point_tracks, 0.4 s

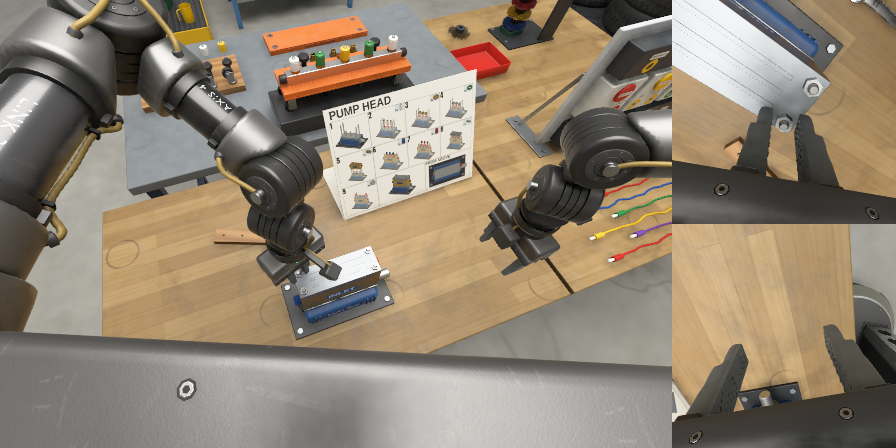R 327 59 637, -1 49 87, 35 82 -46, 68. L -76 97 627, 0 49 87, -74 58 -33, 21. Base. Head 3 60. Camera 766, 0 -50 -87
0: (528.5, 222.7, 0.532)
1: (484.2, 233.9, 0.657)
2: (509.4, 271.3, 0.617)
10: (289.1, 245.6, 0.522)
11: (288.8, 278.1, 0.620)
12: (304.9, 265.1, 0.633)
base: (0.000, 0.000, 0.000)
head: (0.050, 1.051)

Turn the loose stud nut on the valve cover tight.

0: (528.5, 222.7, 0.532)
1: (484.1, 233.9, 0.657)
2: (509.4, 271.3, 0.617)
10: (284.9, 239.3, 0.501)
11: (285.3, 274.1, 0.599)
12: (302.0, 260.6, 0.612)
